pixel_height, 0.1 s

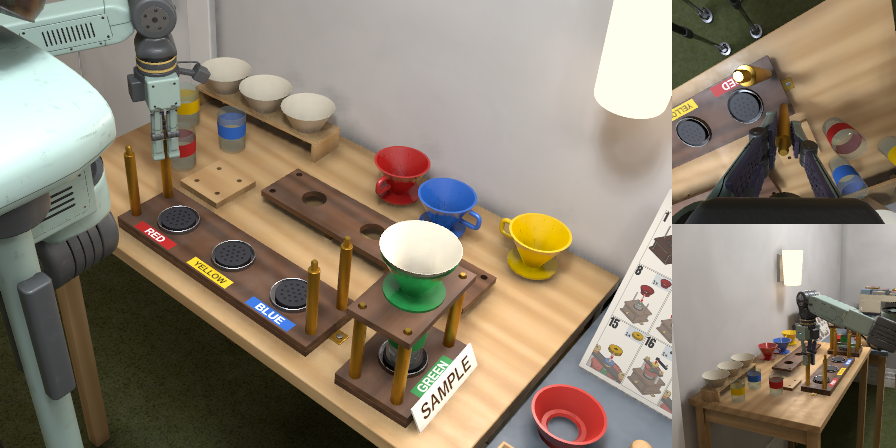R -253 774 1163, 0 100 0, -40 0 92, 16. Base. Camera 906, 4 62 78, 100 -6 0

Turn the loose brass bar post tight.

R163144132500559499484 B500500500
